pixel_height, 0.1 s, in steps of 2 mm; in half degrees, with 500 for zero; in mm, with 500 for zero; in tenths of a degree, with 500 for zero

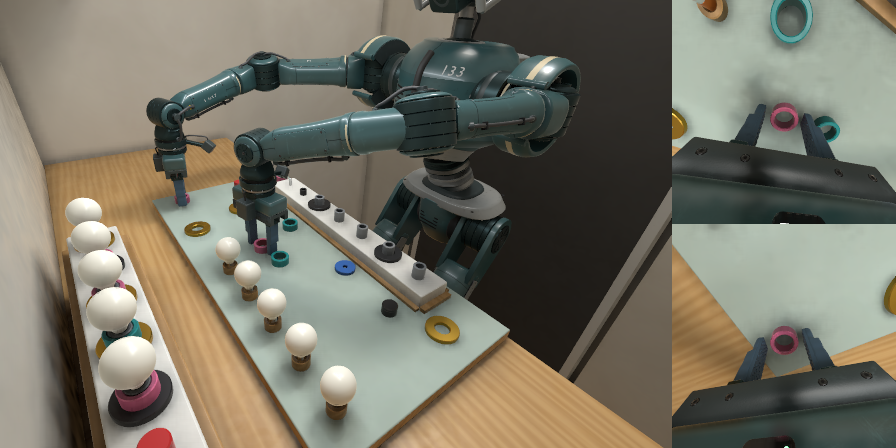R -374 429 805, -1 100 0, 38 1 -93, 50. L -134 429 612, 0 100 -1, 78 0 -62, 50. Base. Camera 1287, 3 52 85, 100 -5 0

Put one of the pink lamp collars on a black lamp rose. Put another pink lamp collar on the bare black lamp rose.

R181195429500500499460 L261242429500500500460 B500500500
